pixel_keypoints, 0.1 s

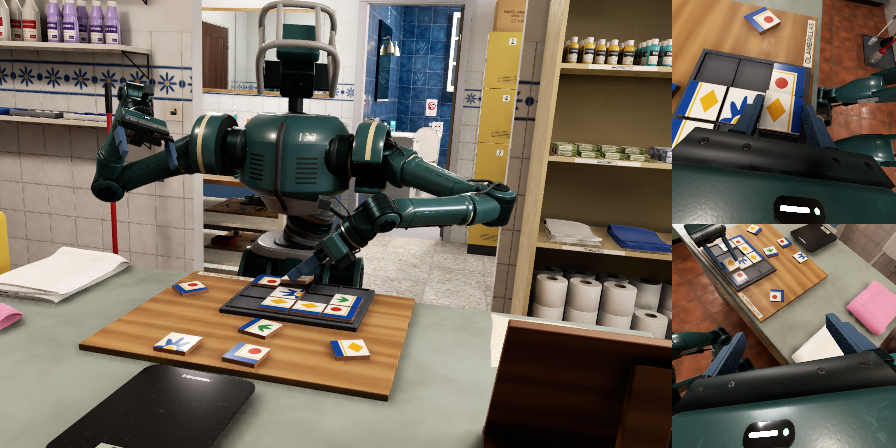R -421 -151 1254, 36 78 -52, -68 -17 -72, 110. L -76 97 1130, -78 56 26, 23 -12 97, 54. Base. Camera 413, 5 -97 -23

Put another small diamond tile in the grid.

R305345500 L508526500467569499457580504
